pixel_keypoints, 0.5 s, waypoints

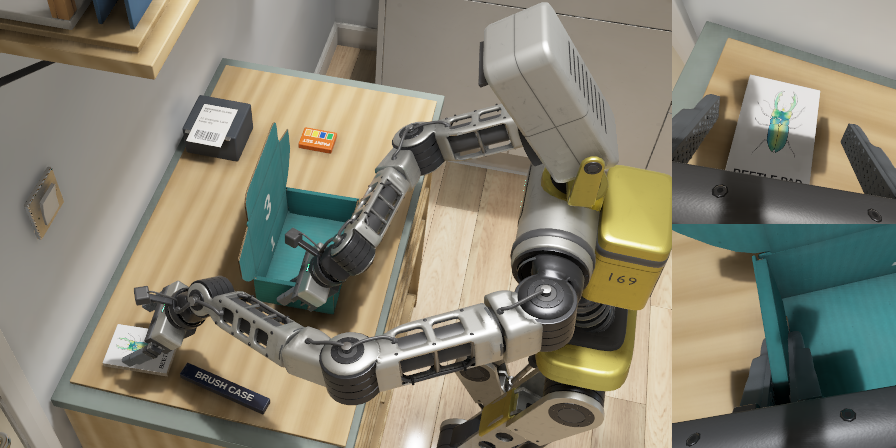R -94 133 1708, -59 40 70, 22 -76 62, 9. L -347 193 1618, -69 36 63, 17 -76 62, 105. Base. Camera 1452, 0 -63 -78

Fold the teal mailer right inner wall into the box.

R482571502443611504447596502 L344630500 B500500500
